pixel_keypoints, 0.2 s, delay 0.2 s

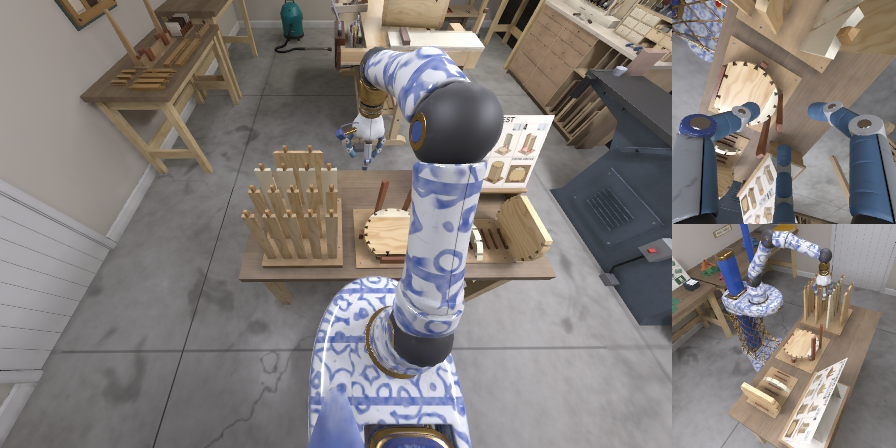R 88 -209 703, -1 53 85, -1 -85 53, 58, tips 0 -37 147, 32 19 147, -32 18 146. Base. Head 0 58. Camera 861, 0 -53 -85

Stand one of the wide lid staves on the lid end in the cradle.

R532348499528411503526388496t500499500i500500500m500500500 B519586501
